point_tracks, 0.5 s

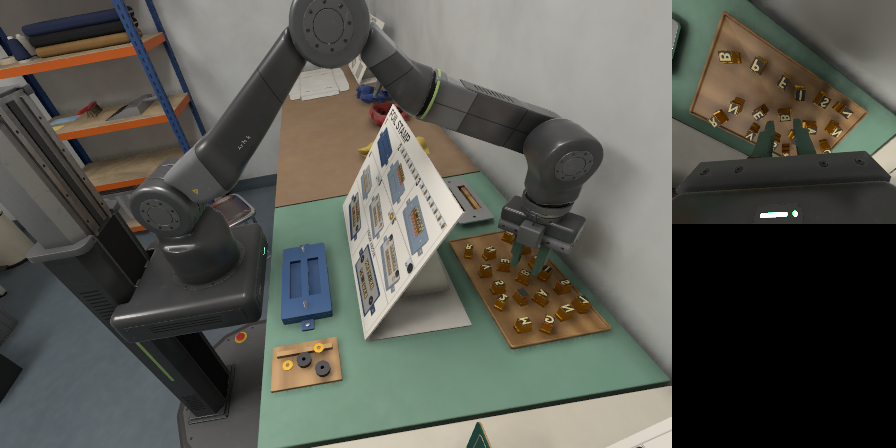R 351 72 606, 14 77 62, 69 38 -62, 26. Base. Camera 541, -14 -77 -62
0: (542.1, 210.6, 0.531)
1: (512.7, 256.7, 0.620)
2: (538.8, 268.0, 0.592)
base: (0.000, 0.000, 0.000)

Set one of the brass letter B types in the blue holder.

0: (541.0, 218.2, 0.543)
1: (512.2, 262.4, 0.632)
2: (537.9, 273.5, 0.604)
